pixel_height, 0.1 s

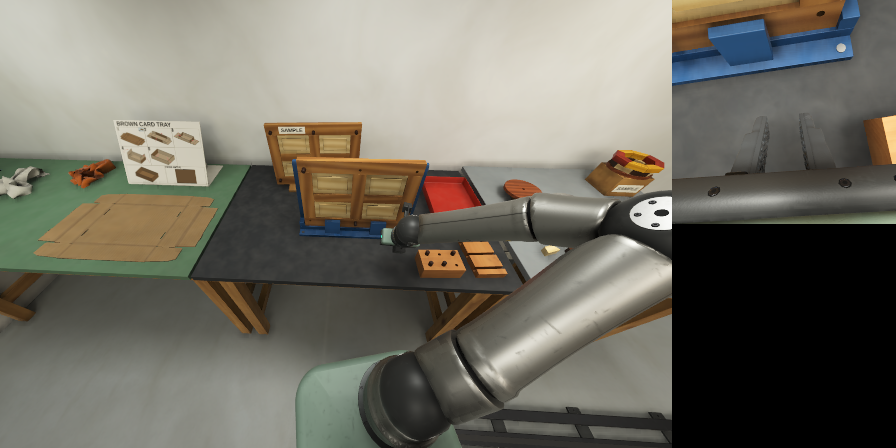R 198 618 489, 3 86 50, 99 3 -10, 28. Base. Head -9 47. Camera 706, 0 73 68, 100 0 0

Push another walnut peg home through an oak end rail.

R399243092483502502500 B500500500
